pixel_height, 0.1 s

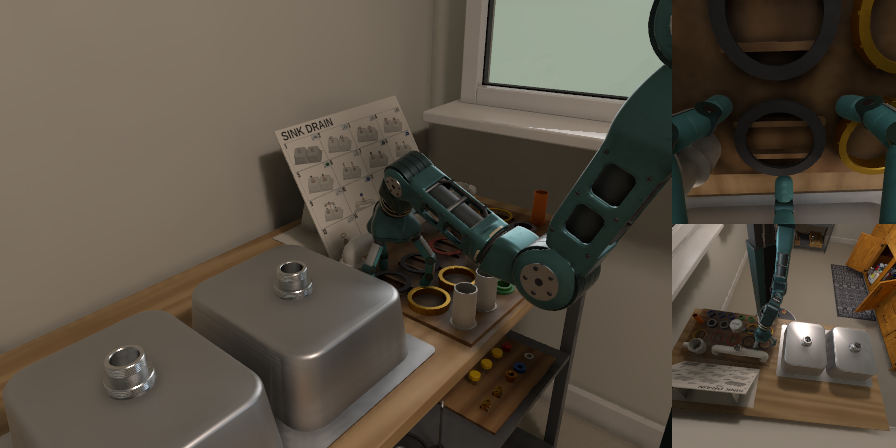R 89 527 866, 0 100 0, 25 0 -97, 98, tips 0 -57 153, 50 29 153, -50 29 153. Base. Camera 553, -2 43 90, 100 4 0

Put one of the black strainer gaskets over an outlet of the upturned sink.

R393278024500500500499t500501500i499500500m501500500 B500500500
